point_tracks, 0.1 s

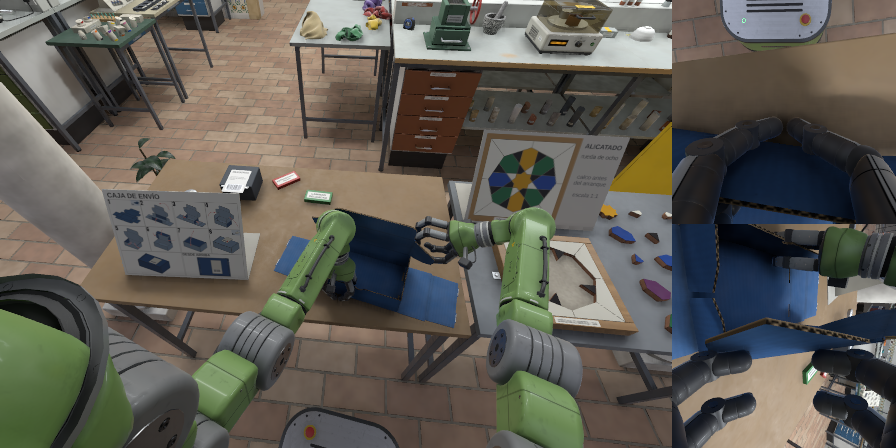R 222 55 782, -78 18 60, -56 -63 -54, 41, tips 18 -30 130, 18 27 129, -18 30 131, -18 -30 130. L 9 196 844, 4 75 67, -97 -13 21, 2, tips 18 9 147, 18 -9 146, -18 -8 146, -18 8 145. Base. Camera 803, 0 -62 -78
0: (464.2, 236.4, 0.710)
1: (422.1, 249.9, 0.798)
2: (412.8, 236.5, 0.766)
3: (0.018, -0.030, 0.130)
4: (0.018, 0.027, 0.129)
5: (-0.018, 0.030, 0.131)
6: (-0.018, -0.030, 0.130)
10: (336.6, 263.7, 0.764)
11: (334.5, 290.1, 0.846)
12: (342.0, 291.4, 0.842)
13: (0.018, 0.009, 0.147)
14: (0.018, -0.009, 0.146)
15: (-0.018, -0.008, 0.146)
16: (-0.018, 0.008, 0.145)
base: (0.000, 0.000, 0.000)

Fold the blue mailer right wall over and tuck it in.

0: (462.6, 237.4, 0.713)
1: (421.2, 251.5, 0.802)
2: (411.1, 237.3, 0.767)
4: (0.018, 0.032, 0.131)
10: (336.5, 265.9, 0.775)
11: (334.2, 292.5, 0.855)
12: (341.7, 293.9, 0.851)
13: (0.018, 0.010, 0.147)
14: (0.018, -0.009, 0.147)
15: (-0.018, -0.017, 0.149)
16: (-0.018, 0.033, 0.153)
